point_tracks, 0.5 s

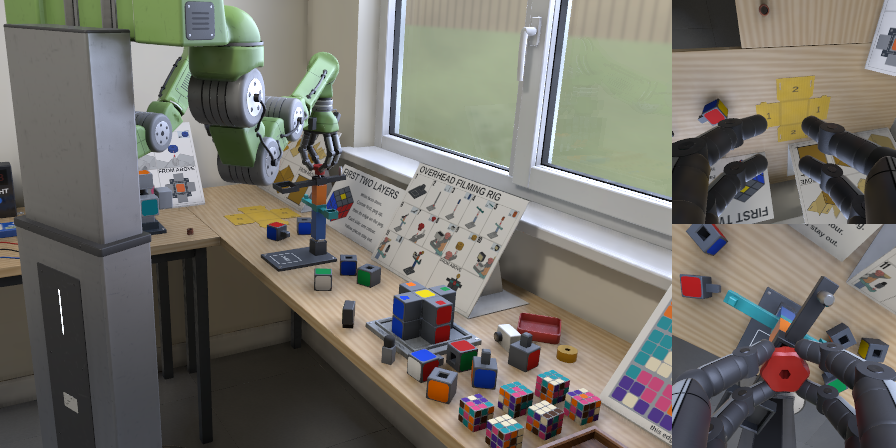R -45 -158 1832, -4 95 30, 87 18 -47, 15, tips 18 -14 146, 18 16 146, -18 17 146, -18 -15 146. L -345 -265 1984, 9 80 60, -45 -50 74, 26, tips 19 21 146, 18 -21 146, -18 -21 147, -18 21 146. Base. Camera 680, 3 -95 -31
0: (319.8, 120.2, 1.796)
1: (313.0, 163.6, 1.840)
2: (324.1, 165.4, 1.824)
3: (0.018, -0.014, 0.146)
4: (0.018, 0.016, 0.146)
5: (-0.018, 0.017, 0.146)
6: (-0.018, -0.015, 0.146)
10: (208.6, 95.0, 1.913)
11: (214.6, 129.2, 2.001)
12: (219.6, 135.5, 1.967)
13: (0.019, 0.021, 0.146)
14: (0.018, -0.021, 0.146)
15: (-0.018, -0.021, 0.147)
16: (-0.018, 0.021, 0.146)
base: (0.000, 0.000, 0.000)

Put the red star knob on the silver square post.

0: (319.9, 122.8, 1.799)
1: (315.7, 166.4, 1.841)
2: (321.4, 167.7, 1.829)
3: (0.019, -0.008, 0.144)
4: (0.019, 0.008, 0.143)
5: (-0.017, 0.006, 0.143)
6: (-0.017, -0.006, 0.143)
10: (208.7, 95.1, 1.913)
11: (214.6, 129.3, 2.002)
12: (219.7, 135.6, 1.968)
14: (0.018, -0.021, 0.147)
